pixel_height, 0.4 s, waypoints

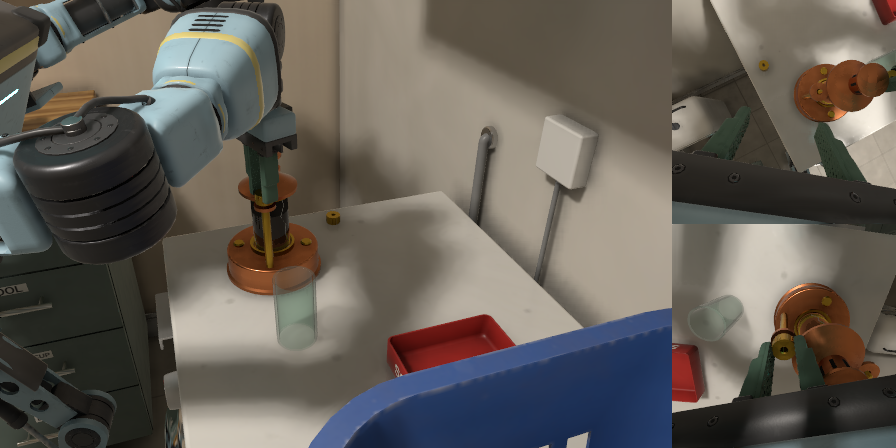R -102 362 681, 0 100 0, -61 0 79, 23. L -143 297 870, 38 91 -15, -35 0 -94, 72. Base. Camera 537, 0 52 85, 100 1 0

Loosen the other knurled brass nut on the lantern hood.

R263189174500514500511 L247097240 B500500500
